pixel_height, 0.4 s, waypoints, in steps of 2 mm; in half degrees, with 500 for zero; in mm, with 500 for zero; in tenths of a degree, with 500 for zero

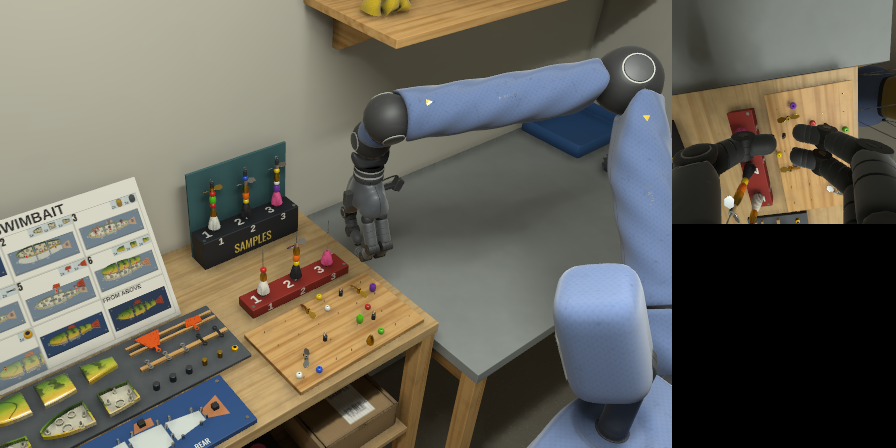R 100 929 1191, 0 100 0, 45 0 -90, 16, tips 0 -20 158, 15 19 160, -15 18 160. Base. Camera 1937, 3 59 81, 100 -5 0

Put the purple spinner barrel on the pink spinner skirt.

R376280460499527500501t500499500i500500500m500501501 B500500500
